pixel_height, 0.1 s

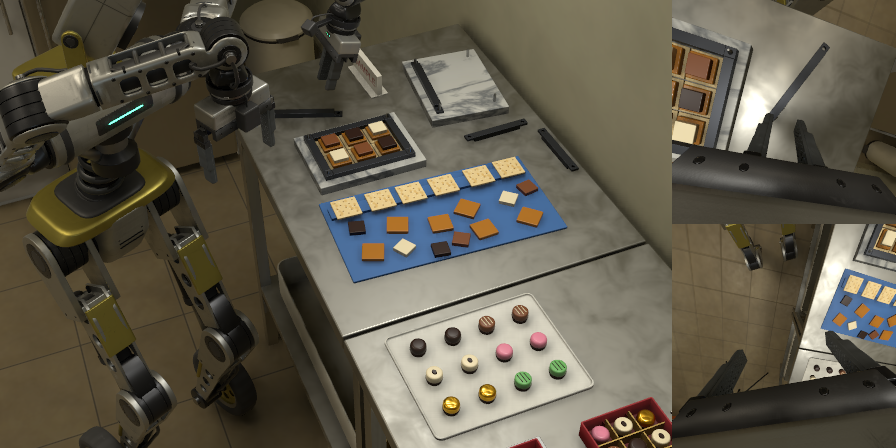R -195 1015 1227, 0 100 0, 71 0 71, 110. L -73 1245 1747, -28 96 -10, -40 -2 91, 30. Base. Camera 1329, -3 69 72, 100 4 0

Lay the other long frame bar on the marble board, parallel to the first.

R239155314 L314080085498518503500 B500500500
